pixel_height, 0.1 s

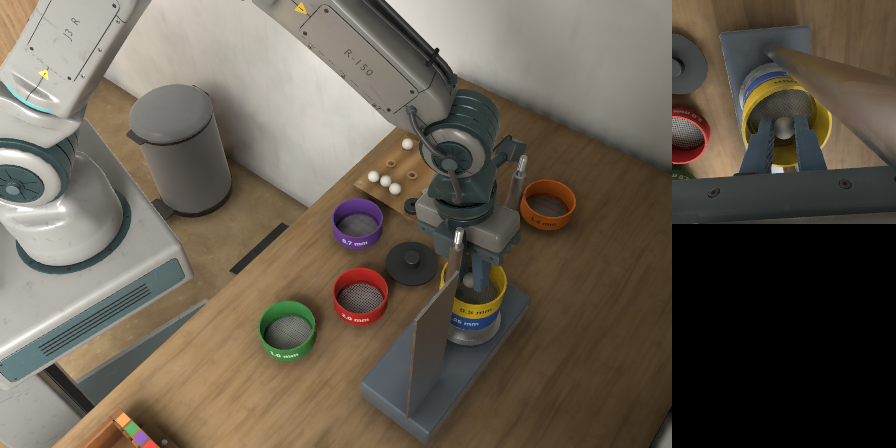R 132 674 430, 14 98 -13, 75 -19 -63, 18. Base. Camera 822, -4 79 61, 100 5 0

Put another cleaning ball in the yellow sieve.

R470282135500500500497 B500500500
